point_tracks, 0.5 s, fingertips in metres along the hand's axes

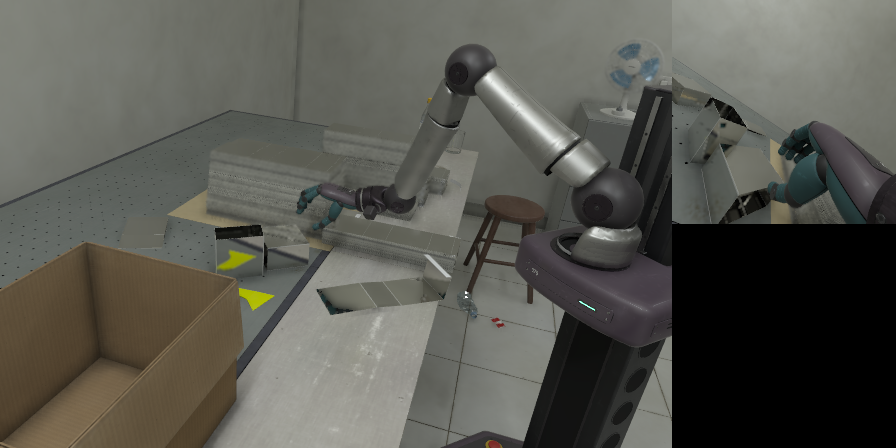R -69 -19 1356, -68 58 45, -67 -74 -5, 40, tips 15 16 125, 21 71 126, 4 71 125, -12 73 122, -28 74 109. Camera 679, 8 -90 -42
0: (340.0, 186.2, 1.302)
1: (315.5, 224.4, 1.357)
2: (299.3, 206.6, 1.354)
3 thumb: (0.015, 0.016, 0.125)
4 index: (0.021, 0.071, 0.126)
5 middle: (0.004, 0.071, 0.125)
6 ring: (-0.012, 0.073, 0.122)
7 little: (-0.028, 0.074, 0.109)

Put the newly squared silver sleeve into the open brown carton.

0: (348.9, 201.2, 1.335)
1: (318.8, 235.5, 1.380)
2: (305.1, 220.2, 1.364)
3 thumb: (0.015, 0.023, 0.125)
4 index: (0.022, 0.071, 0.126)
5 middle: (0.003, 0.071, 0.125)
